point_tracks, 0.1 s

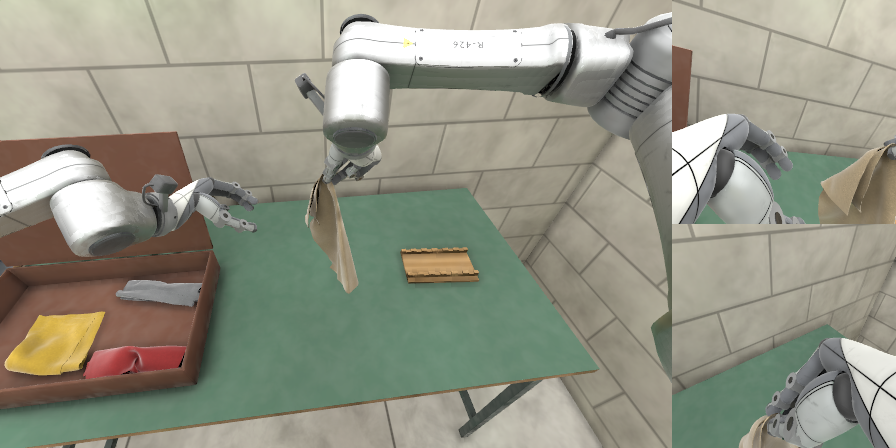R -6 -93 574, -46 46 76, 68 -37 63, 0, tips 17 40 135, 26 53 136, 7 52 135, -11 47 60. L -166 -20 566, 74 33 58, 26 67 -70, 49, tips 13 -18 134, 25 -83 135, 7 -83 135, -11 -44 71. Base. Camera 1511, 0 -73 -69
0: (365.2, 131.9, 0.483)
1: (328.2, 176.2, 0.567)
2: (335.3, 173.5, 0.580)
3: (0.017, 0.040, 0.135)
4: (0.026, 0.053, 0.136)
5: (0.007, 0.052, 0.135)
6: (-0.011, 0.047, 0.060)
10: (182.6, 187.5, 0.496)
11: (249.1, 224.7, 0.542)
12: (247.2, 201.3, 0.590)
13: (0.013, -0.018, 0.134)
14: (0.025, -0.083, 0.135)
15: (0.007, -0.083, 0.135)
16: (-0.011, -0.044, 0.071)
base: (0.000, 0.000, 0.000)

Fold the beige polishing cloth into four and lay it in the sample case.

0: (360.4, 129.8, 0.482)
1: (328.8, 175.5, 0.571)
2: (336.7, 173.2, 0.583)
3: (0.019, 0.060, 0.128)
4: (0.023, 0.044, 0.132)
5: (0.006, 0.045, 0.131)
6: (-0.011, 0.046, 0.060)
10: (184.9, 196.9, 0.505)
11: (251.9, 229.8, 0.550)
12: (249.0, 206.6, 0.599)
16: (-0.011, -0.044, 0.072)
